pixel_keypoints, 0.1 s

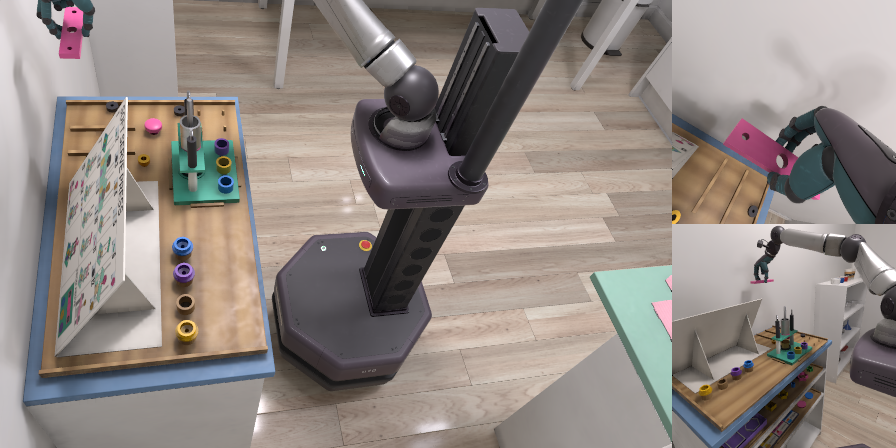R -516 -377 1129, -18 57 80, -96 5 -26, 30, tips 15 22 124, 23 67 125, 6 67 125, -10 43 56, -22 41 51. Base. Camera 1116, 17 -58 -79

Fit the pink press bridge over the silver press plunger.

R258144502277224500258223503t503528491i498486496m500487495r500499500l500500500 B500500500
